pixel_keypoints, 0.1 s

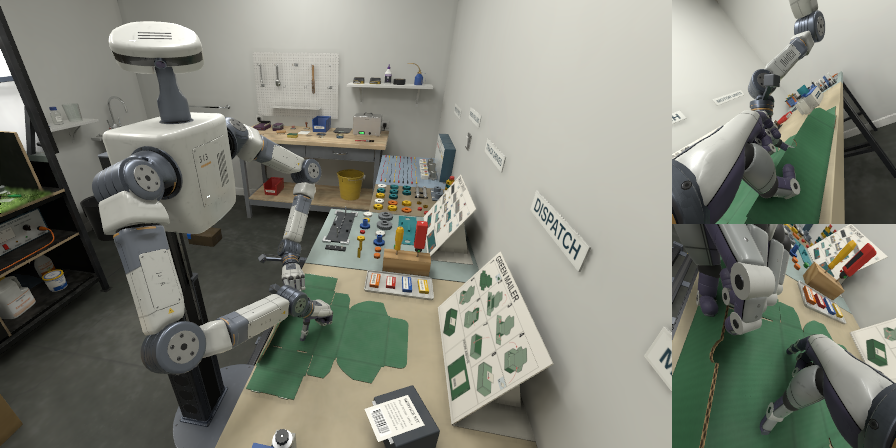R -64 339 1062, 1 88 48, 66 -37 66, 76, tips 15 -17 120, 15 104 124, 6 44 75, -10 40 66, -22 39 60. L -154 265 1087, 12 97 -21, -15 23 96, 28, tips 17 -18 106, 16 -78 107, 6 -44 74, -10 -40 66, -21 -39 60. Base. Camera 812, 1 -88 -47

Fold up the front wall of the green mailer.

R478615504469667507486647498t502500500i503488503m500500500r500499500l500500500 L460568503462620504462621512t496499499i500500500m500500501r500500500l501500499 B500500500
